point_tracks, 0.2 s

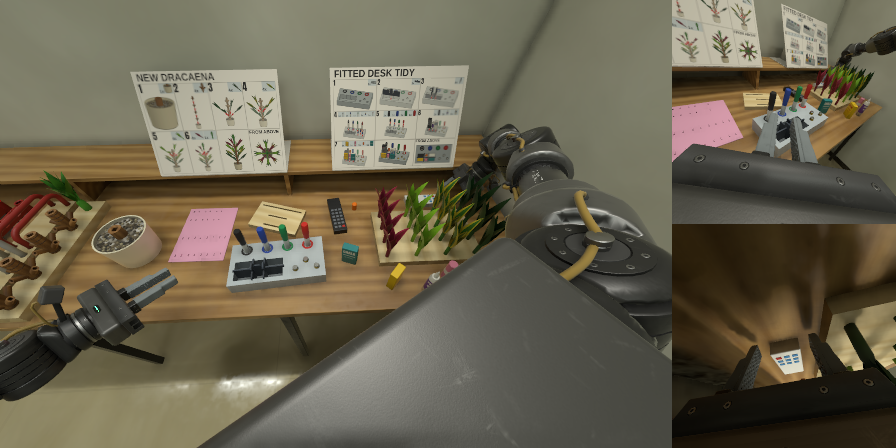R 397 -97 876, -54 54 64, 5 79 -62, 67. L -353 114 499, 60 -48 64, 79 48 -38, 19. Base. Head -32 52. Camera 658, 0 -62 -79
0: (473.3, 174.4, 0.799)
1: (439.6, 188.1, 0.903)
2: (447.4, 205.2, 0.849)
10: (93.9, 320.2, 0.421)
11: (170.6, 282.8, 0.491)
12: (160.8, 272.3, 0.506)
base: (0.000, 0.000, 0.000)
head: (-0.558, 0.907)

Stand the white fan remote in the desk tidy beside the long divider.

0: (471.7, 175.5, 0.801)
1: (438.0, 188.9, 0.905)
2: (445.8, 206.0, 0.851)
10: (93.7, 320.3, 0.421)
11: (170.4, 283.0, 0.491)
12: (160.6, 272.4, 0.506)
